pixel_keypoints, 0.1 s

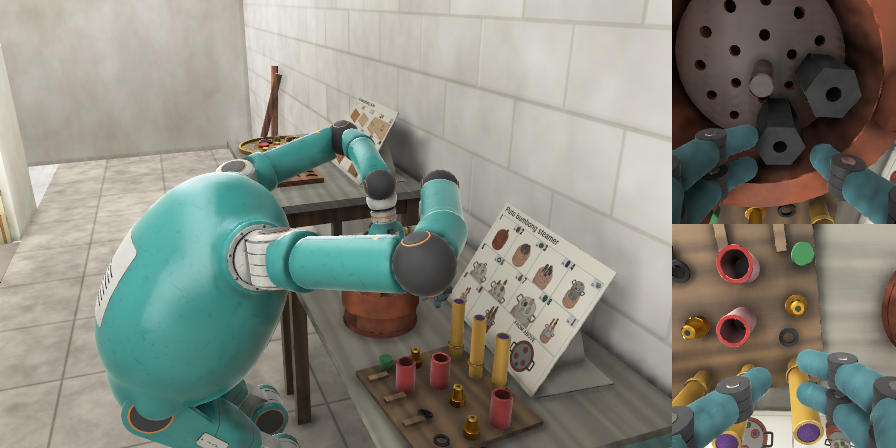R 200 148 1194, 1 92 38, -31 -36 88, 16, tips 0 -17 145, 12 16 147, -12 15 146. L 136 134 1402, 15 96 23, 94 -21 26, 33, tips 0 26 145, 12 -25 146, -12 -25 147. Base. Camera 769, -2 -93 -37

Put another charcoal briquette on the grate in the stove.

R599527500601613498591599502t500500500i500500500m500500500 L547490507564557508541565506t500501500i500499500m500500500 B500500500
